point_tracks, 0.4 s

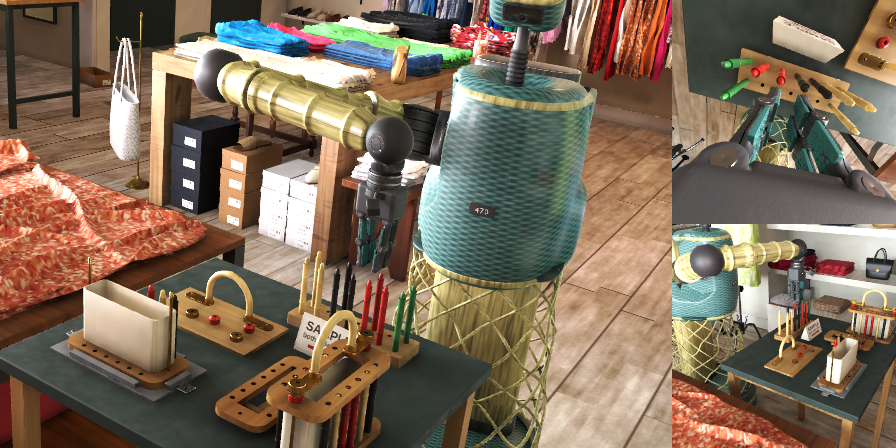R 72 64 1592, -11 93 35, -84 -28 47, 20. Base. Camera 801, 10 -93 -36
0: (381.0, 197.3, 1.549)
1: (382.1, 259.9, 1.582)
2: (363.9, 253.6, 1.601)
base: (0.000, 0.000, 0.000)

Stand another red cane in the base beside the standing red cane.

0: (390.9, 198.4, 1.556)
1: (392.3, 260.6, 1.589)
2: (374.1, 254.4, 1.608)
